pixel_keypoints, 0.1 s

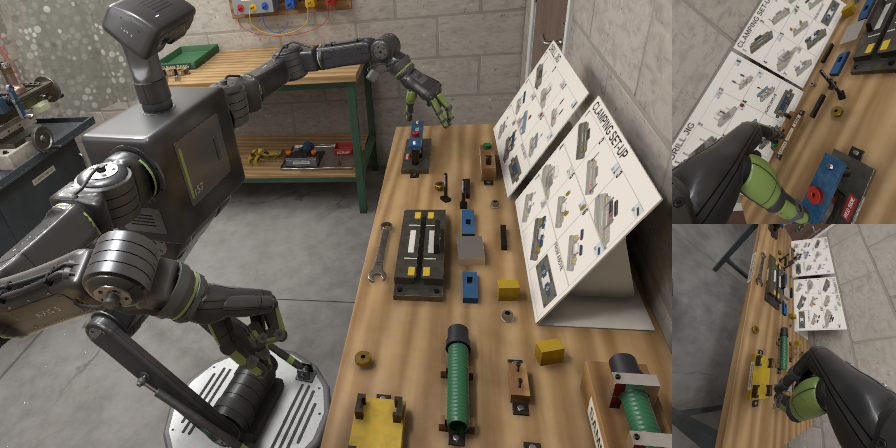R -91 178 671, 37 90 23, 69 -43 59, 0, tips 14 37 123, 19 48 125, 6 44 68, -10 41 60, -22 40 55. L 251 -284 1430, 25 74 62, -77 -23 59, 96, tips 15 12 123, 24 -106 124, 7 -106 125, -10 -40 66, -21 -39 60. Base. Camera 703, -12 -83 -54

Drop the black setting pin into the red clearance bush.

R390584500423713500435699500t500502499i499502500m500500500r500500500l501500501 L585285499573341499610348499t500493500i500504501m500505500r500500500l500500500 B500500500
